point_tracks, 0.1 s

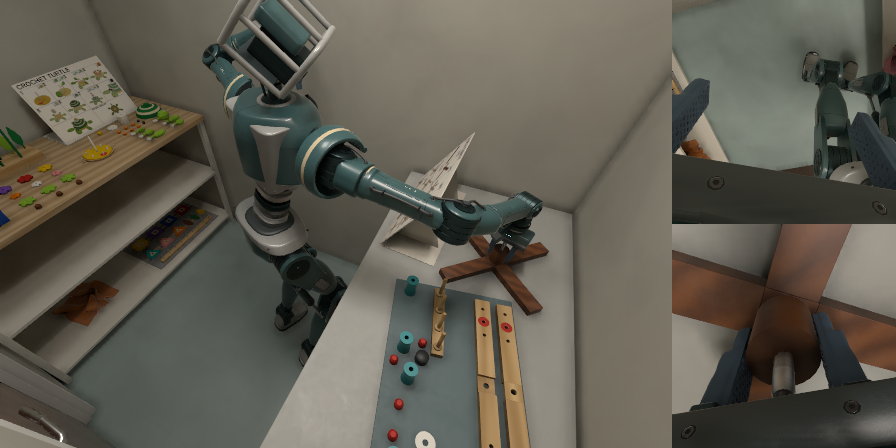R 518 94 1043, 1 70 72, -74 -48 47, 45. L -175 -552 1268, 1 70 72, 60 57 -56, 110. Base. Camera 865, 0 -70 -71
0: (512.8, 226.6, 0.957)
1: (508.5, 258.0, 1.028)
2: (488.6, 247.3, 1.058)
10: (286.0, 46.0, 1.181)
11: (298.7, 85.4, 1.231)
12: (280.9, 74.3, 1.304)
base: (0.000, 0.000, 0.000)

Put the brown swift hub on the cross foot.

0: (513.1, 226.8, 0.957)
1: (506.6, 257.6, 1.030)
2: (489.5, 248.0, 1.057)
10: (286.0, 46.0, 1.181)
11: (298.7, 85.4, 1.231)
12: (280.9, 74.4, 1.304)
